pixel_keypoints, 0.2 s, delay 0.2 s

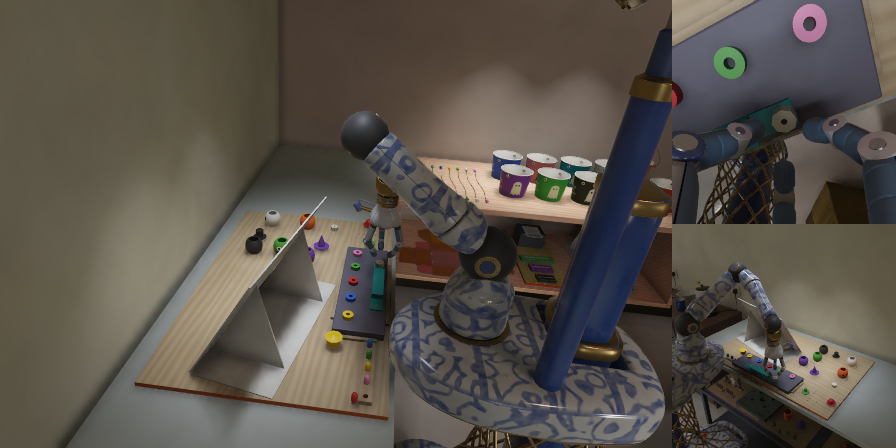R 133 76 1352, -6 88 47, 87 -18 45, 35, tips 0 -25 146, 22 13 147, -22 13 146. Base. Camera 787, 6 -88 -47

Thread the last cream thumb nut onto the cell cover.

R549483501538541502551535499t500501500i500500500m500500500 B499469500
